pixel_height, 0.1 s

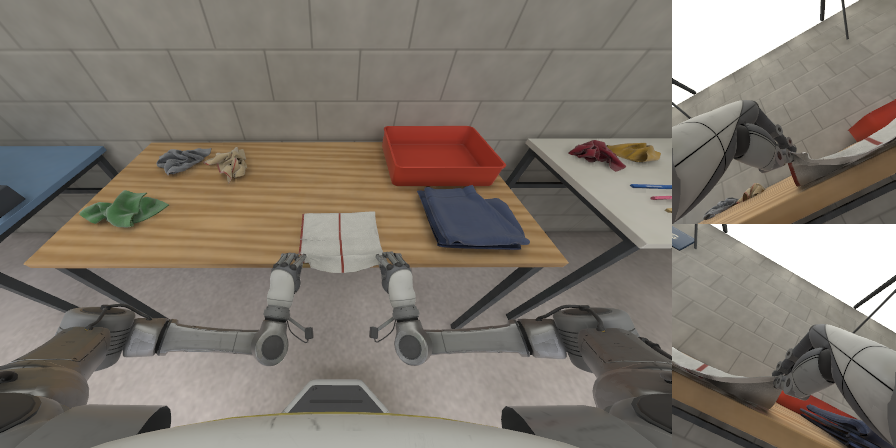R 135 565 359, -17 37 91, 1 -92 38, 0, tips 17 43 134, 25 54 136, 6 51 135, -11 52 132. L -107 565 358, 17 38 91, 0 92 -38, 0, tips 18 -47 134, 27 -55 136, 5 -46 133, -11 -52 132. Base. Head 0 49. Camera 622, 0 75 66, 100 0 0

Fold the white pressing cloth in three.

R381252072488500498500t504533483i495480490m499489494r500500500 L298252073488499502500t504466482i492522490m500506496 B500500500
